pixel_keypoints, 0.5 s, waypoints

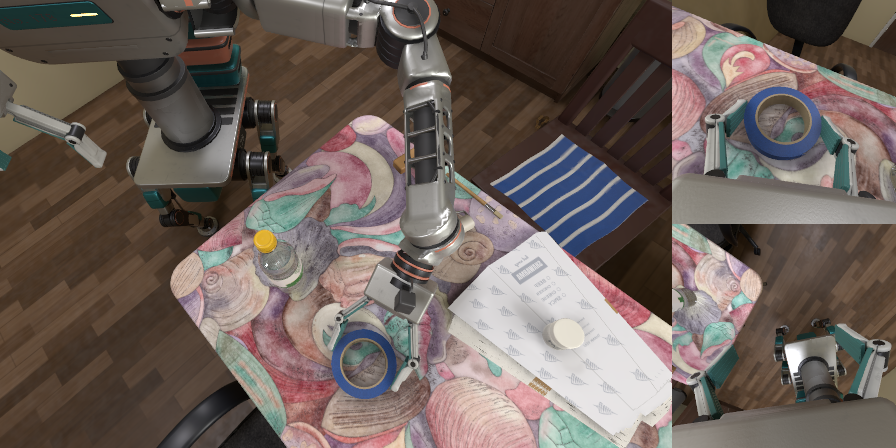R -424 -92 537, 9 42 90, -100 1 9, 144. L 49 238 618, -37 89 26, -85 -44 29, 111. Camera 686, -9 -42 -90

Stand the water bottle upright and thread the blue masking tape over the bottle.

R143322500 L556609455496670457558731459
